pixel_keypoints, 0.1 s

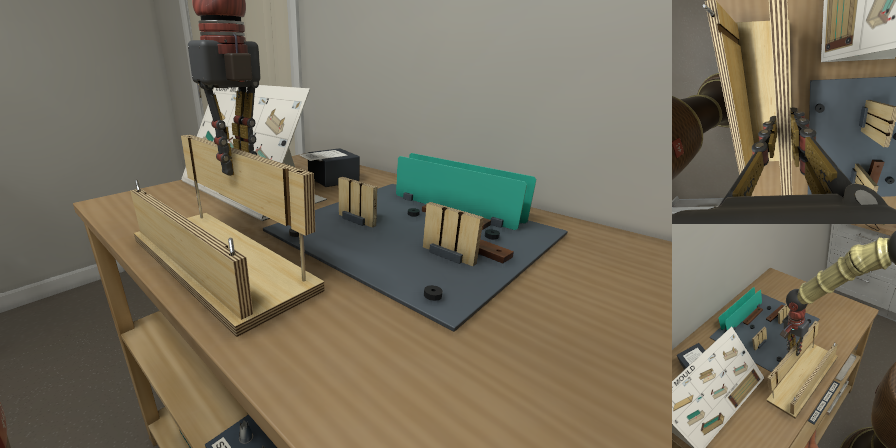R -166 -104 627, -1 91 42, 73 -28 63, 18. Base. Camera 325, -1 -92 -40

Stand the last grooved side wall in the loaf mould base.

R392300506394415514405412497
